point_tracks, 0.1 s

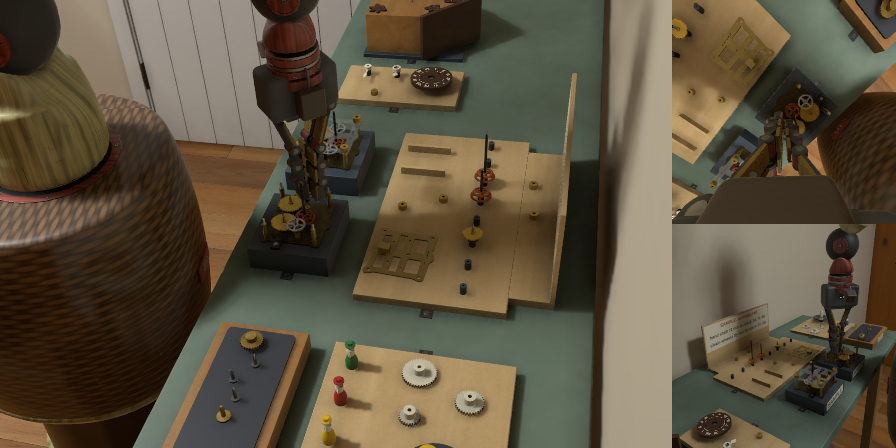R -38 -53 1111, 7 76 64, -87 36 -33, 2. Camera 744, -8 -76 -64
0: (297.6, 105.4, 1.034)
1: (313.8, 180.2, 1.114)
2: (299.0, 185.9, 1.107)

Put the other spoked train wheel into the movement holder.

0: (297.1, 106.7, 1.035)
1: (312.7, 181.6, 1.115)
2: (299.3, 186.8, 1.109)
